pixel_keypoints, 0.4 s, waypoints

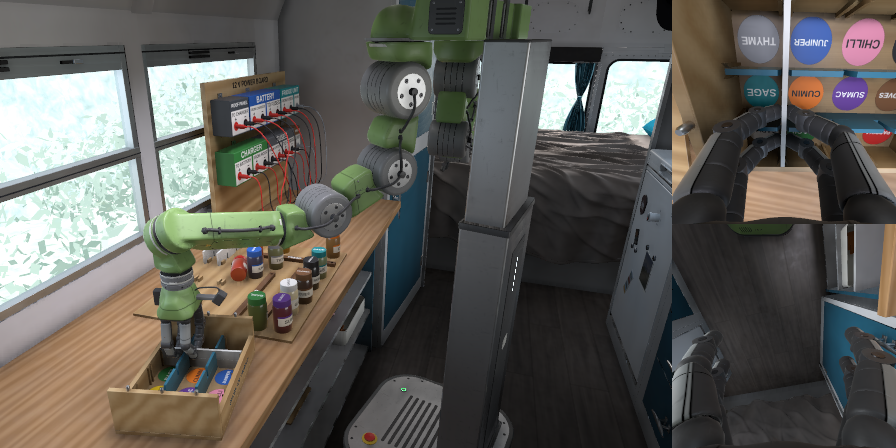R 476 -203 1789, 0 93 36, -86 -19 47, 126, tips 18 -74 147, 18 74 147, -18 74 147, -18 -74 147. L -299 251 958, -1 93 36, -8 36 -93, 0, tips 18 7 146, 18 -8 146, -18 -8 146, -18 7 147. Base. Camera 634, 0 -93 -37

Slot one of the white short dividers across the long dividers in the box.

R629370500r500500500 L344608501349692498353681504t500504500i500497500m500497500r500503500 B500500500
